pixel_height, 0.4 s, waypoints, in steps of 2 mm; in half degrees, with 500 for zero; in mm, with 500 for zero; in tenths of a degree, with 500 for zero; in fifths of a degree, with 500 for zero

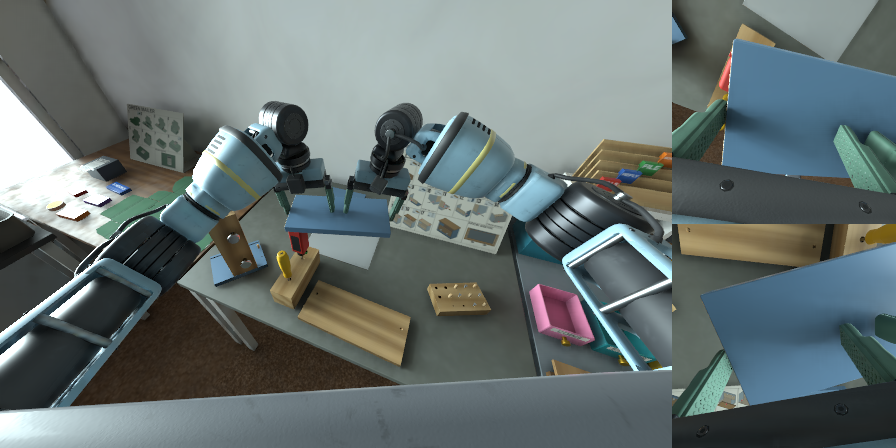R 82 365 414, -15 99 1, -98 -15 9, 103. L -66 365 428, 15 99 -1, 99 -15 -8, 103. Base. Head -3 45. Camera 1423, 0 70 71, 100 0 0

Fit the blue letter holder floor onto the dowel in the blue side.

R365210530501499504497 L312207530500501496497 B442438513
